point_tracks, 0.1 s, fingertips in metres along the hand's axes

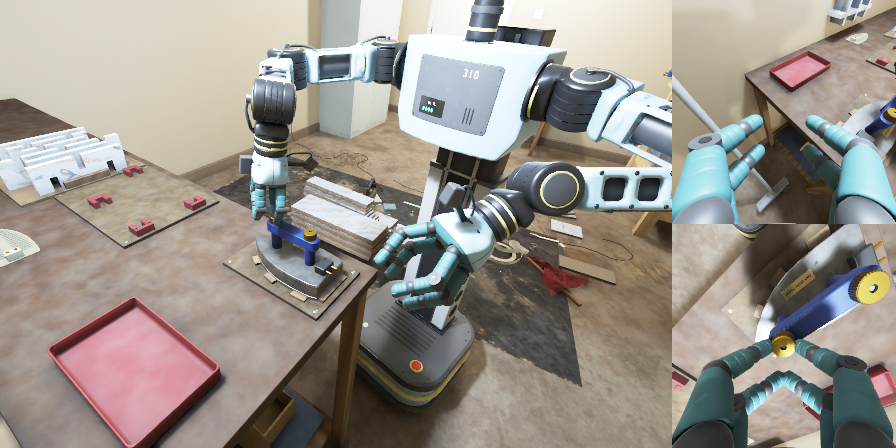R -141 -19 663, -17 83 52, 32 55 -77, 18, tips 19 -17 130, 19 17 130, -19 5 126, -19 -6 126. L 84 76 450, -82 55 13, -26 -56 79, 44, tips 19 30 131, 19 -30 131, -19 -30 131, -19 30 131. Base. Camera 491, 5 -82 -57
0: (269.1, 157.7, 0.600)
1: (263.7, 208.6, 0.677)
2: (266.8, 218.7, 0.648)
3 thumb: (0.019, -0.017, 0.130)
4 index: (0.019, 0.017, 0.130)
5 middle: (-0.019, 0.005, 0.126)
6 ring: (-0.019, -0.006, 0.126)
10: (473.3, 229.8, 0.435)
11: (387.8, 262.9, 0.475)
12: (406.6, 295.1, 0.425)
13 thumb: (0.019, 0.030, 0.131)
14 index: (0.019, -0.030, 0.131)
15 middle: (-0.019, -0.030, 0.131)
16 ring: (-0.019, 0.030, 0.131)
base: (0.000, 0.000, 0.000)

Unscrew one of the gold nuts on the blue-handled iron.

0: (269.6, 157.2, 0.598)
1: (263.6, 213.1, 0.661)
2: (271.9, 217.3, 0.650)
3 thumb: (0.018, 0.003, 0.121)
4 index: (0.019, -0.015, 0.113)
5 middle: (-0.019, -0.014, 0.115)
6 ring: (-0.019, 0.013, 0.115)
10: (473.6, 229.7, 0.435)
11: (388.0, 262.8, 0.475)
12: (406.9, 295.0, 0.425)
16 ring: (-0.019, 0.031, 0.131)
